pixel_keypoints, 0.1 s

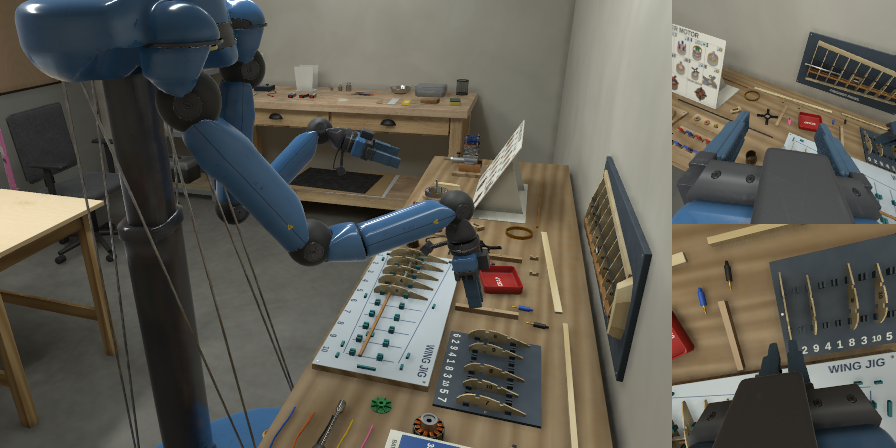R 313 170 1230, 26 92 31, -32 38 -87, 14. L 166 -189 1546, 95 32 7, -6 40 -92, 94. Base. Camera 752, -2 -92 -40

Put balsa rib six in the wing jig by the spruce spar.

R638555491649620491647632491 L517378500 B500500500
